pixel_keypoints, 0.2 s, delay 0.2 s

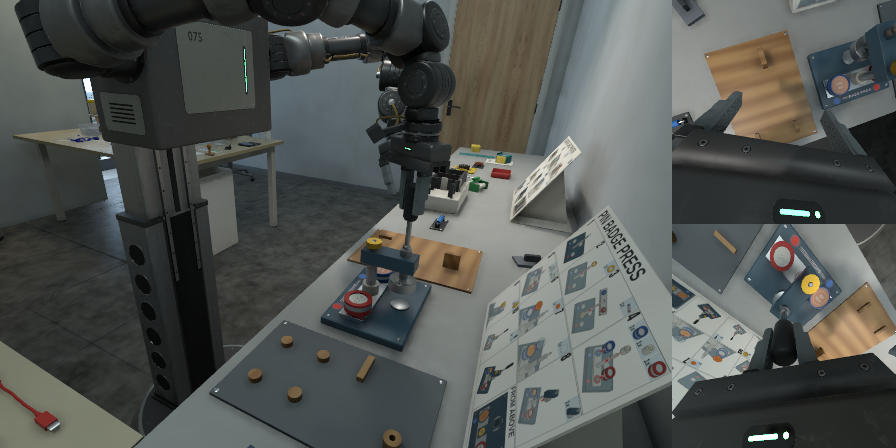R 141 -34 659, -4 92 38, -48 -35 80, 27. L 188 -95 906, 22 98 -1, -84 18 -51, 110. Base. Camera 451, 3 -92 -38

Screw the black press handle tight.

R582374500576479487573463512 L562375500 B500500500
